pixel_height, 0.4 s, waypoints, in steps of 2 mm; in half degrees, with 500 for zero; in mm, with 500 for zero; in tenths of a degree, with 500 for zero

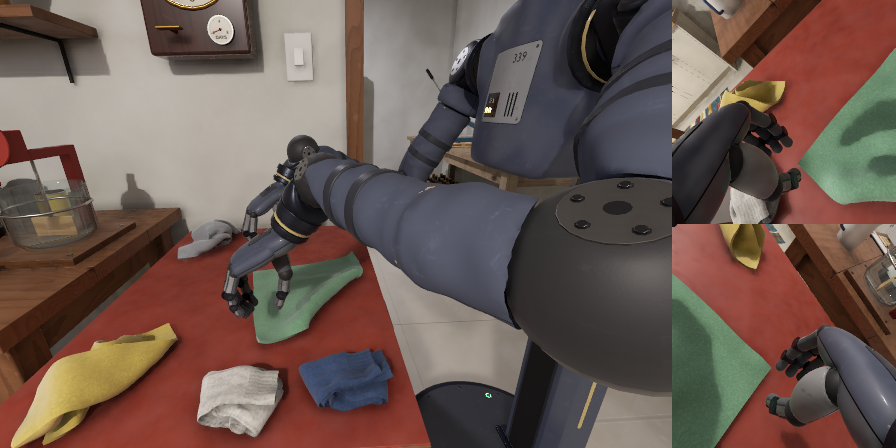R -162 284 656, 1 100 3, -90 2 -44, 29, tips 15 25 124, 21 69 126, 4 69 125, -12 69 121, -28 72 110. L -121 283 417, 2 100 0, 100 -2 -5, 27, tips 15 -26 124, 21 -68 125, 4 -69 125, -12 -70 122, -28 -72 109. Base. Camera 1161, -1 35 94, 100 3 0

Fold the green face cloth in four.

R254259423498491498501t500500500i500500500m500500500r500500500l500500500 L258313423500493498502t500501500i500499500m500500500r500499500l500500500 B500500500
